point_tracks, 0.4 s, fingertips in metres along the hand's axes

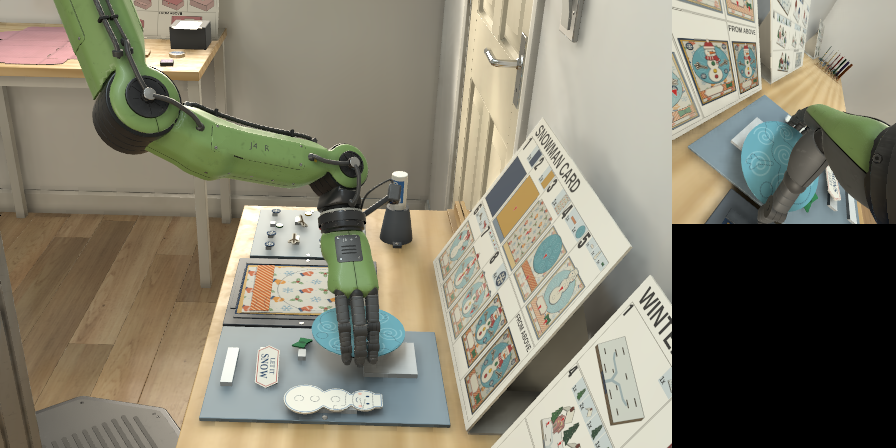R 32 147 1067, 1 91 41, 13 41 -90, 96, tips 15 -22 118, 21 115 118, 4 116 120, -12 112 118. Base. Camera 645, 2 -89 -45
0: (359.1, 251.8, 1.018)
1: (352.2, 308.7, 1.120)
2: (365.7, 353.6, 1.015)
3 thumb: (0.015, -0.022, 0.118)
4 index: (0.021, 0.115, 0.118)
5 middle: (0.004, 0.116, 0.120)
6 ring: (-0.012, 0.112, 0.118)
base: (0.000, 0.000, 0.000)

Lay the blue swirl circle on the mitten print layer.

0: (359.9, 250.5, 1.019)
1: (352.9, 307.6, 1.121)
2: (366.5, 352.2, 1.016)
3 thumb: (0.014, -0.010, 0.122)
4 index: (0.020, 0.108, 0.121)
5 middle: (0.005, 0.111, 0.121)
6 ring: (-0.012, 0.109, 0.119)
base: (-0.001, 0.000, 0.187)
